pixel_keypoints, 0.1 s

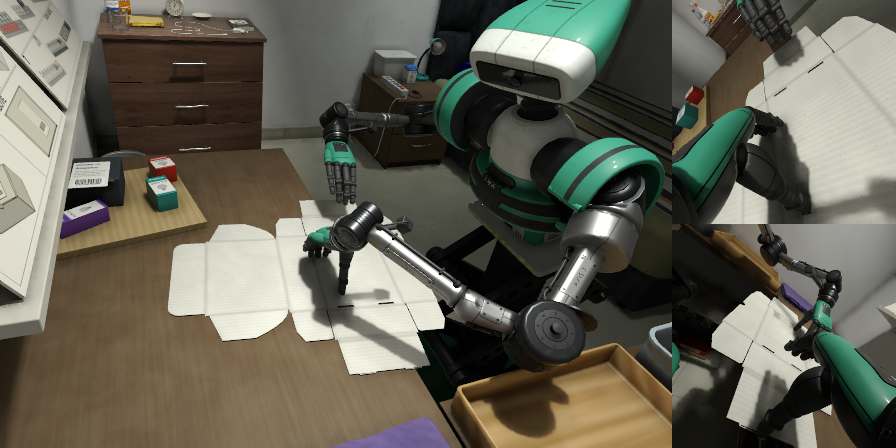R 22 -72 1174, -4 98 22, 21 22 -95, 96, tips 15 -12 123, 21 106 124, 4 106 125, -13 107 122, -28 104 102. L -8 97 977, -15 81 57, 34 58 -74, 96, tips 15 13 123, 21 -106 124, 4 -105 125, -13 -107 122, -28 -104 102. Base. Camera 1402, 11 -82 -56

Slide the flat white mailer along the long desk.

R509385500503451500513462500t500500500i500500500m500500500r500500500 L503502506505599503486547504t500499500m500497502 B500500500
